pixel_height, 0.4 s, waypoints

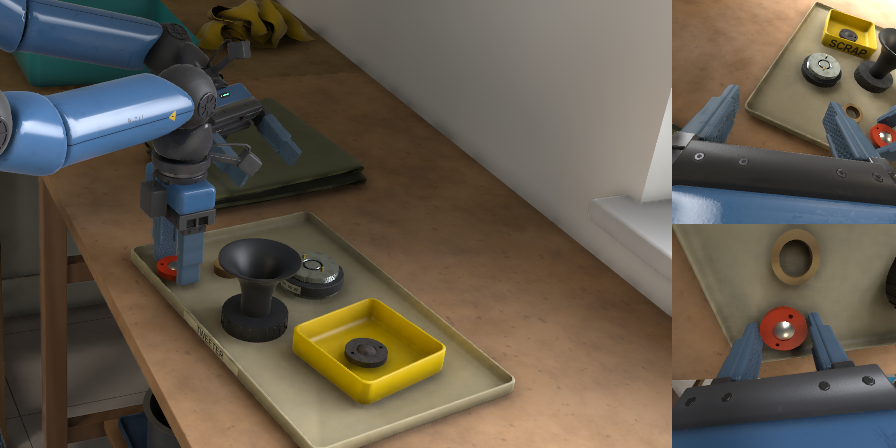R -121 714 1201, 1 100 0, 56 -1 -83, 53. L -23 643 1365, 70 46 -55, -62 0 -78, 94. Base. Camera 736, 5 47 88, 99 -11 0

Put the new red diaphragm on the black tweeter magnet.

R175260023500500501493 L264162093501501500500 B500500500
